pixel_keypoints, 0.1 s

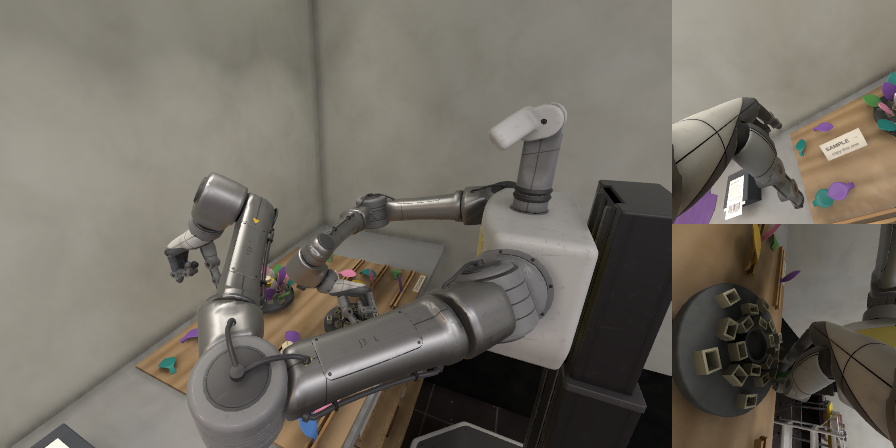R 79 270 877, 38 92 -14, 83 -27 48, 3, tips 16 37 134, 17 65 136, 7 48 73, -11 45 66. L -296 126 721, 4 92 38, 94 10 -34, 73, tips 9 10 133, 17 -111 135, 7 -47 80, -11 -43 71. Base. Camera 641, -3 -92 -38

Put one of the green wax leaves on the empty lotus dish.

R511588501524654499533647504t500497500i500503500m500500500r500500500 L353509500383589498347579501t500500500i500498500m500500500r500500501 B500500500
